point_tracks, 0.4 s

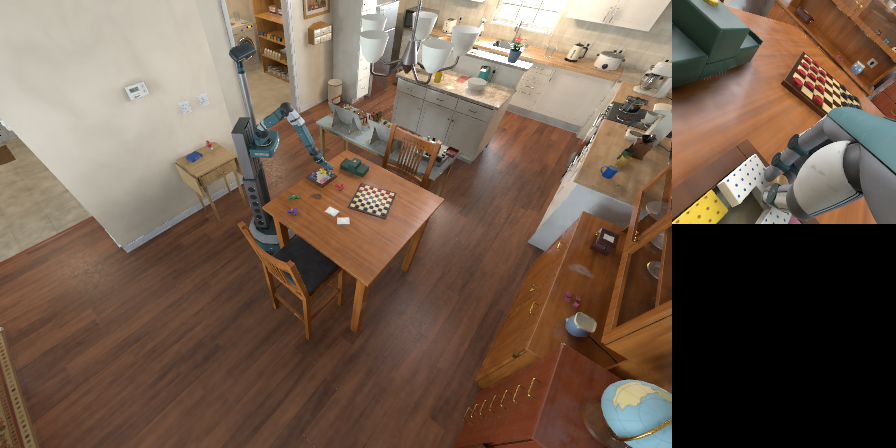R -52 -404 2318, 7 63 77, 89 31 -34, 4, tips 15 37 125, 24 54 126, 7 57 126. Base. Camera 1535, 1 -66 -76
0: (327.3, 161.9, 2.225)
1: (327.3, 173.2, 2.322)
2: (329.9, 174.0, 2.314)
3: (0.015, 0.037, 0.125)
4: (0.024, 0.054, 0.126)
5: (0.007, 0.057, 0.126)
base: (0.000, 0.000, 0.000)

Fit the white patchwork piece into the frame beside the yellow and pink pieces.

0: (327.4, 162.7, 2.234)
1: (327.6, 174.0, 2.330)
2: (329.8, 174.6, 2.323)
3: (0.014, 0.043, 0.123)
4: (0.023, 0.053, 0.125)
5: (0.006, 0.053, 0.124)
